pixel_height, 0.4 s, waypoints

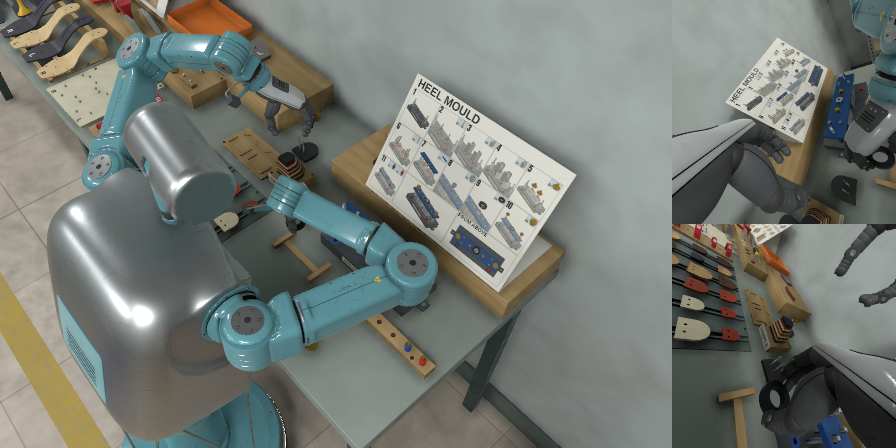R -98 1075 887, 0 100 0, 14 0 99, 37, tips 16 18 125, 24 70 126, 6 70 125. L -107 915 1013, 0 100 0, -100 0 -8, 50, tips 15 -14 125, 24 -79 126, 6 -79 126. Base. Camera 1176, 0 78 63, 100 1 0

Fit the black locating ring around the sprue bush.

R355221143500531500485t501513498i499493499m500493498 L300115190500483500500t500500500i500501500m500500500
